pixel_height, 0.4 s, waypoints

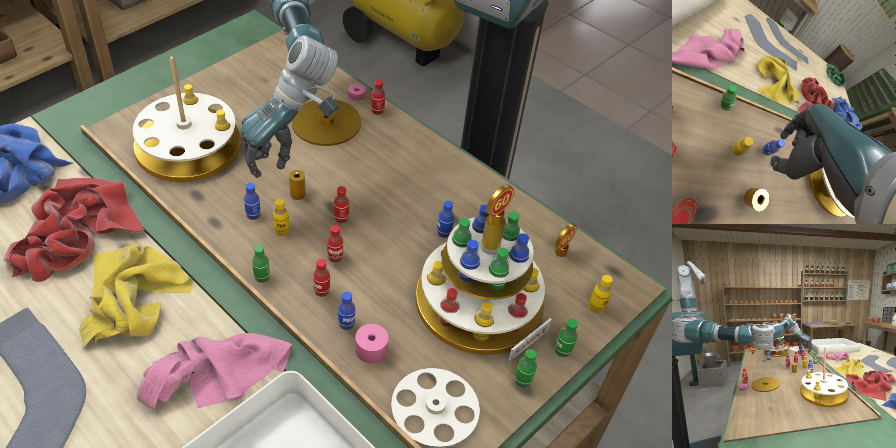R -128 1049 1105, 0 100 -3, -88 -1 -47, 19, tips 15 23 125, 15 70 126, 7 44 74, -10 40 66, -21 39 59. Base. Camera 1193, 0 74 67, 100 0 0

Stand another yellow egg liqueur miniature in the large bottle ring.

R278187125503501500499t500500500i500500500m500500500r500500500l500500500 B500500500
